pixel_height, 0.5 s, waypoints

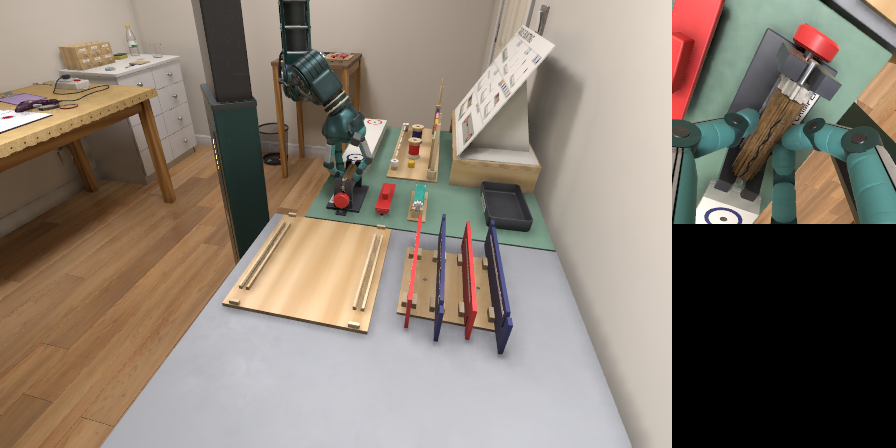R 17 392 812, 0 100 0, -97 0 25, 13, tips 0 -30 152, 6 4 144, -6 3 144. Base. Camera 454, 0 55 84, 100 0 0

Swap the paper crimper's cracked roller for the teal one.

R344158104500500500512t500543473i473484472m527484471 B500500500
